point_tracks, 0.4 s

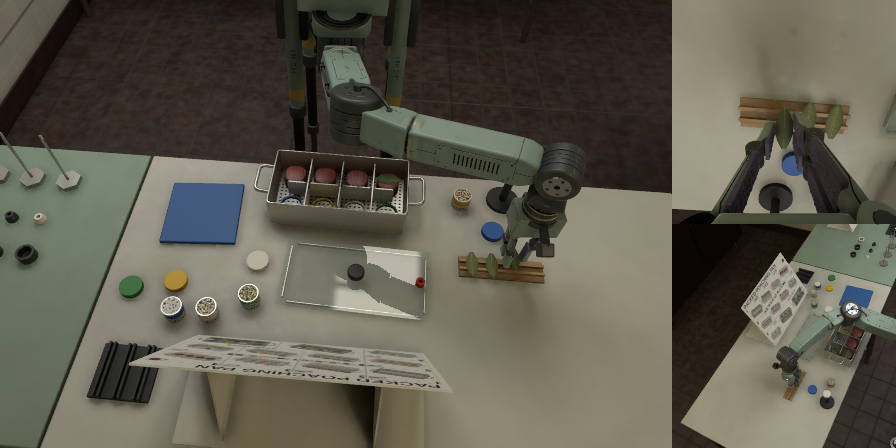R 351 58 1026, 0 57 82, -100 -1 0, 23. Base. Camera 933, 0 -57 -82
0: (534.4, 217.0, 0.928)
1: (525.9, 252.7, 1.026)
2: (504.1, 252.4, 1.026)
base: (0.000, 0.000, 0.000)

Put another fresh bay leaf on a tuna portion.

0: (505.3, 183.2, 0.910)
1: (498.2, 220.3, 1.012)
2: (478.9, 225.3, 1.005)
